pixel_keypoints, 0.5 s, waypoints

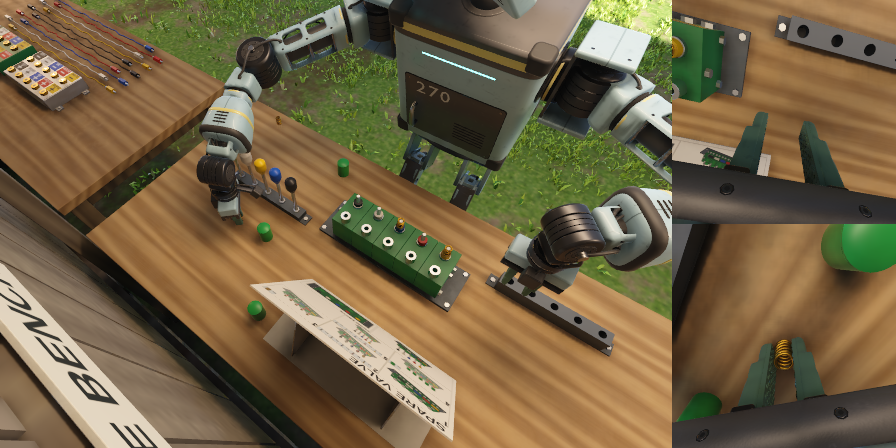R -282 -19 1058, 3 52 85, 14 84 -52, 17. L 369 121 742, 2 52 85, 81 50 -32, 32. Base. Camera 904, -3 -52 -85

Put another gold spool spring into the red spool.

R393436433406473436406482443 L740603486720645488695623488 B500500500
